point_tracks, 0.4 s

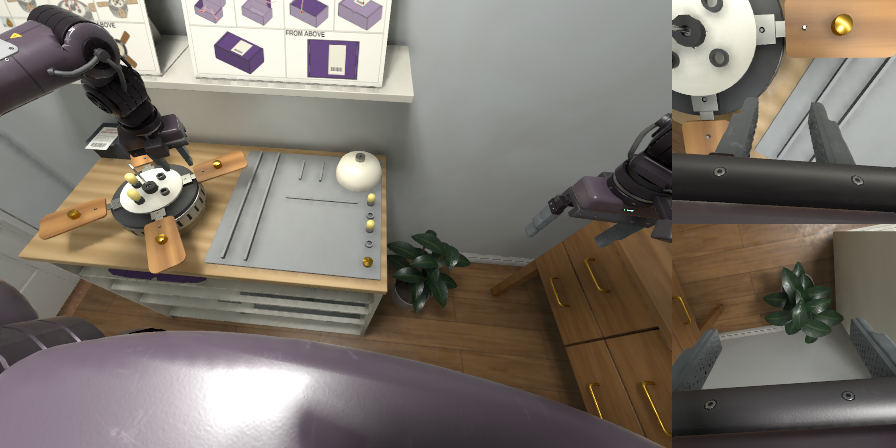R 420 18 469, 0 54 84, -98 -15 10, 110. L -383 -148 624, -8 36 93, 93 -31 20, 42. Base. Head 10 57. Camera 1496, 0 -54 -84
0: (630.1, 190.0, 0.368)
1: (605.9, 238.7, 0.462)
2: (528.9, 227.8, 0.475)
10: (146.6, 126.3, 0.512)
11: (189.6, 158.3, 0.630)
12: (162.3, 165.0, 0.617)
base: (0.000, 0.000, 0.000)
head: (0.180, 0.994)

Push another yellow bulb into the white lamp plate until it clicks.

0: (630.7, 190.4, 0.368)
1: (606.2, 238.9, 0.463)
2: (529.3, 228.0, 0.475)
10: (204.6, 143.2, 0.533)
11: (238.8, 176.8, 0.643)
12: (213.1, 179.0, 0.639)
